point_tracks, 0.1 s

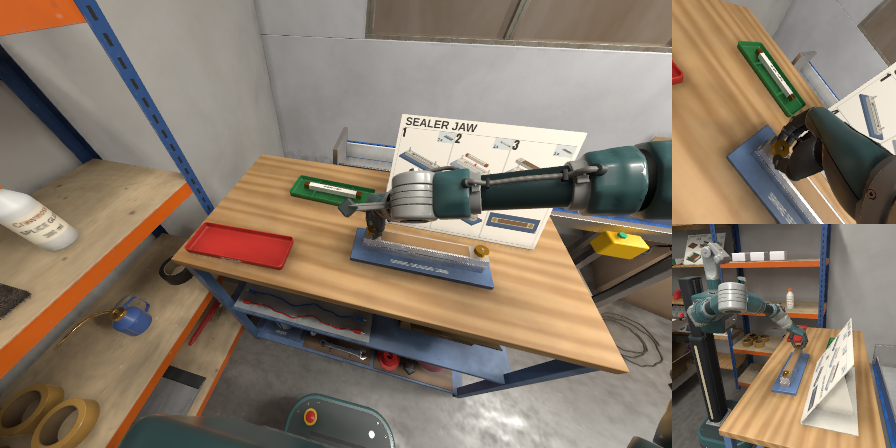R 95 12 562, 1 66 75, -12 -75 65, 21, tips 15 30 124, 21 67 125, 4 65 125, -13 62 121, -28 64 109. Base. Camera 516, 0 -66 -75
0: (379.7, 191.2, 0.472)
1: (374.8, 234.3, 0.548)
2: (371.0, 221.8, 0.575)
3: (0.015, 0.030, 0.124)
4: (0.021, 0.067, 0.125)
5: (0.004, 0.065, 0.125)
6: (-0.013, 0.062, 0.121)
7: (-0.028, 0.064, 0.109)
base: (0.000, 0.000, 0.000)

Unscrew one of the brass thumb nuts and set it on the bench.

0: (379.1, 191.6, 0.471)
1: (375.0, 231.9, 0.554)
2: (369.4, 224.8, 0.569)
3: (0.016, 0.047, 0.118)
4: (0.021, 0.056, 0.122)
5: (0.005, 0.061, 0.124)
7: (-0.028, 0.065, 0.109)
base: (0.000, 0.000, 0.001)
